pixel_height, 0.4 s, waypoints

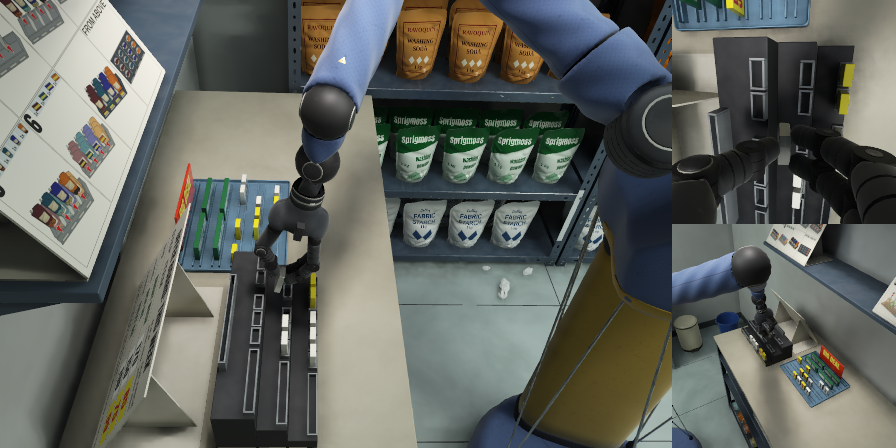R -65 858 743, -23 97 -9, 97 23 -1, 8, tips 0 -15 176, 15 15 178, -15 15 178. Base. Camera 1037, 3 70 71, 100 -5 0

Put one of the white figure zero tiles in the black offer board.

R290294146499499501492t500508497i500495498m500494498 B500500500
